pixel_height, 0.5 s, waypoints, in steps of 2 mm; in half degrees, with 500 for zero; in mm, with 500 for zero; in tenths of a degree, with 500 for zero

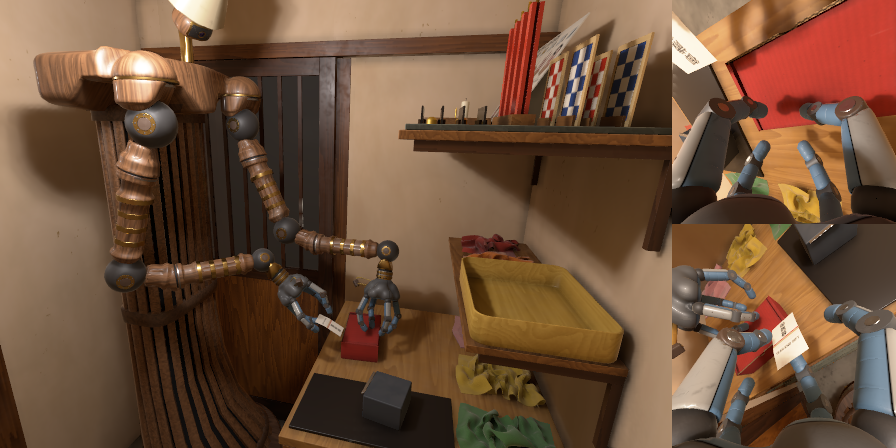R -44 648 1141, 72 68 -14, -67 74 10, 35, tips 0 -37 184, 85 0 179, 7 17 180, -85 0 179. L 162 707 1165, -14 94 -31, -27 27 92, 69, tips 0 44 178, 45 0 179, 0 -45 179, -45 0 179. Base. Camera 1624, 0 26 96, 100 -2 0

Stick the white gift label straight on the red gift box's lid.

R319314488500500500504t500500500i500500500m484502502r500500500 L377314474498500500504t500502501i500500500m500500500r500500500 B500500500
